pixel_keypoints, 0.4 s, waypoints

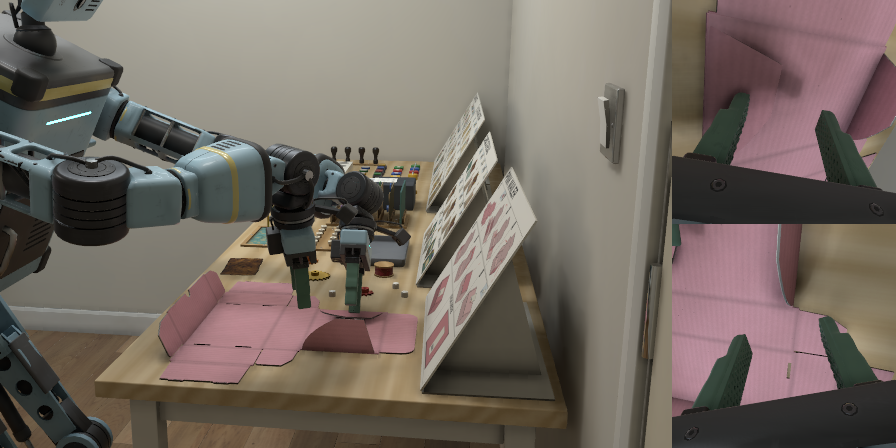R -56 108 1337, 7 92 40, 18 38 -91, 56. L 30 141 1492, -7 95 -30, -11 -31 -94, 56. Base. Camera 533, 0 -97 -24

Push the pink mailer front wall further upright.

R393490500395587489417604497 L520522501514609499518624502 B500500500
